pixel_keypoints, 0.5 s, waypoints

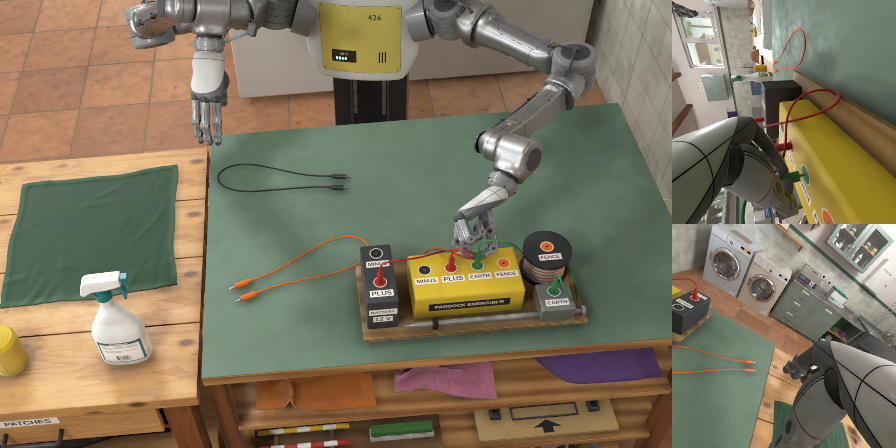R -248 -223 1776, 4 66 75, -14 74 -65, 104, tips 9 -10 133, 25 112 135, 7 113 135, -11 113 131. L 296 69 1729, 9 99 -11, 100 -9 1, 0, tips 18 -39 122, 19 -61 123, 7 -48 68, -11 -46 60. Base. Camera 1459, -4 -67 -74

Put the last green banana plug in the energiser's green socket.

R376277500391316500378372500 L633472506646554507633557507t505465480i508531476m500501500r500501500 B499500500
